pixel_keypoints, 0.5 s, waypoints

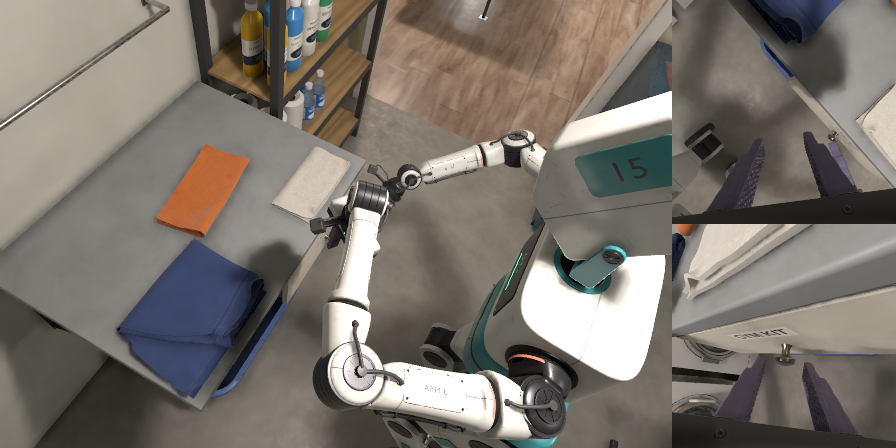R 15 28 1344, -74 62 26, 23 -12 96, 50. L 7 72 1024, -19 44 88, -44 -84 32, 52. Base. Camera 1201, 12 -54 -83

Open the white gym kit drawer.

R530481504496521504502515504 L514513500
